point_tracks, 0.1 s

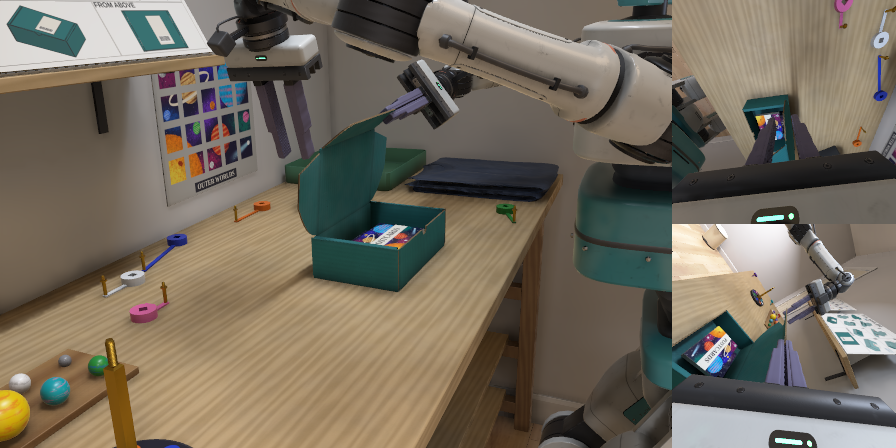R 97 -201 1151, -61 40 -68, -58 -82 3, 2. L -62 -114 950, 19 82 54, -89 -9 45, 30. Base. Camera 1216, -4 -95 -31
0: (421.9, 96.0, 1.233)
1: (391.6, 118.3, 1.151)
2: (384.7, 108.6, 1.151)
10: (274.6, 72.2, 0.886)
11: (280.1, 147.0, 0.962)
12: (308.4, 148.1, 0.939)
base: (0.000, 0.000, 0.000)

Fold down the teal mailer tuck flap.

0: (422.4, 95.6, 1.232)
1: (391.9, 117.4, 1.150)
2: (385.6, 108.5, 1.151)
10: (275.0, 71.6, 0.886)
11: (280.4, 146.4, 0.962)
12: (308.7, 147.5, 0.939)
